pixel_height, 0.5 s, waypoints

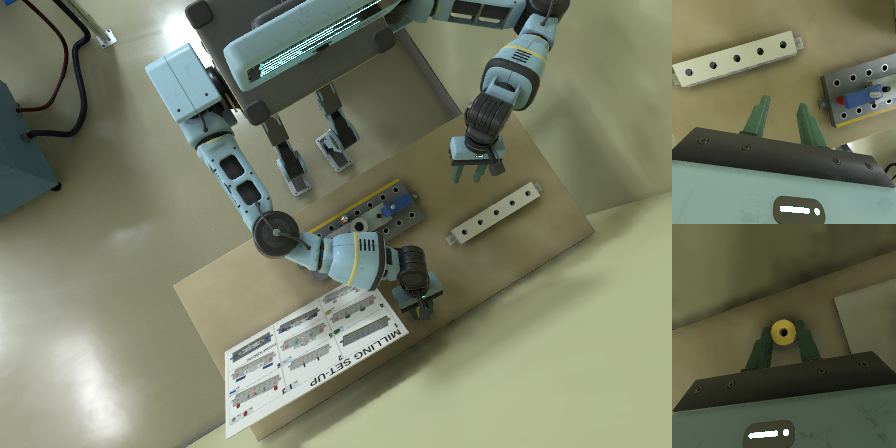R 205 1183 -68, 25 81 -53, -91 0 -42, 32. L 300 1066 259, 1 91 -40, -100 0 -3, 39. Base. Camera 1199, -2 99 13, 100 2 0

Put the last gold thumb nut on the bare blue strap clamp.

R422310031500500500468 L466176133 B500500500
